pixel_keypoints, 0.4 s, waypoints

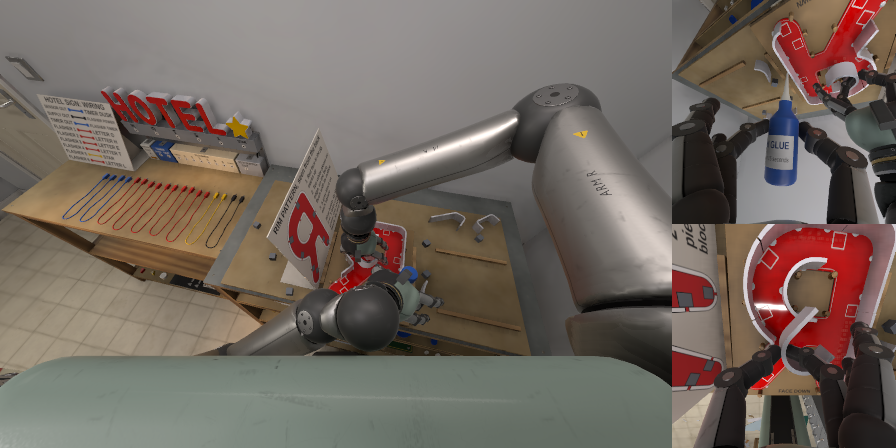R 69 89 684, 10 45 89, 99 2 -12, 0, tips 0 -11 145, 23 80 145, 0 7 147, -23 78 145. L 141 130 495, 43 7 90, -71 -59 39, 27, tips 0 23 144, 23 -78 145, 0 -22 147, -23 -78 145. Base. Head 0 55. Camera 729, 0 -57 -82

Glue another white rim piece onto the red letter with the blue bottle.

R482572413487589426491589428t500506498i500500500m500489495r500500500 L551606498558580492570597503t500492497i500500500m500513496r500500500 B500500500
